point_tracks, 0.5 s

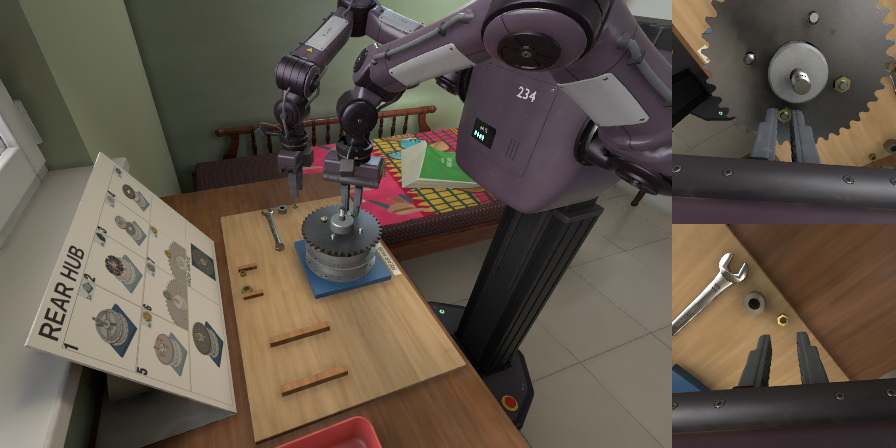R -104 -94 897, -2 79 61, 24 -59 77, 24. L 32 -33 729, -2 79 61, -96 -18 20, 12. Base. Camera 552, 2 -79 -61
0: (293.3, 145.3, 0.823)
1: (292.8, 191.9, 0.880)
2: (298.2, 183.4, 0.914)
10: (352.9, 157.0, 0.655)
11: (342.8, 206.5, 0.733)
12: (357.4, 209.1, 0.726)
base: (0.000, 0.000, 0.000)

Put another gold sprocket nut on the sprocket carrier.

0: (293.2, 145.2, 0.823)
1: (292.7, 191.9, 0.880)
2: (298.2, 183.3, 0.914)
10: (354.8, 158.2, 0.653)
11: (349.0, 202.9, 0.745)
12: (354.7, 215.5, 0.709)
